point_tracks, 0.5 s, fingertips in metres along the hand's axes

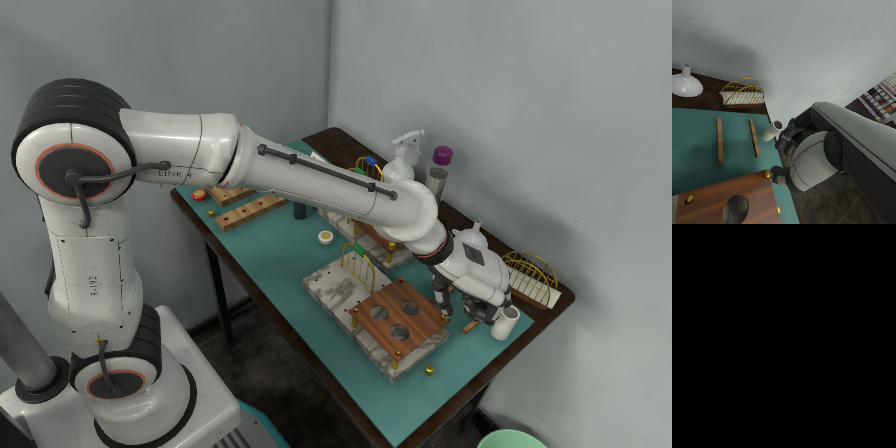R 237 156 840, 2 73 68, 100 0 -3, 30, tips 21 40 177, 33 92 178, 9 91 178, -14 57 94, -31 55 85. Base. Camera 808, 5 -73 -69
0: (473.8, 263.6, 0.759)
1: (448.3, 306.8, 0.841)
2: (475.4, 306.9, 0.840)
3 thumb: (0.021, 0.040, 0.177)
4 index: (0.033, 0.092, 0.178)
5 middle: (0.009, 0.091, 0.178)
6 ring: (-0.014, 0.057, 0.094)
7 little: (-0.031, 0.055, 0.085)
base: (0.000, 0.000, 0.000)

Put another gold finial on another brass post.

0: (474.1, 261.0, 0.745)
1: (448.6, 305.6, 0.826)
2: (475.0, 304.3, 0.827)
3 thumb: (0.021, 0.041, 0.177)
4 index: (0.034, 0.092, 0.178)
6 ring: (-0.014, 0.058, 0.093)
7 little: (-0.030, 0.055, 0.085)
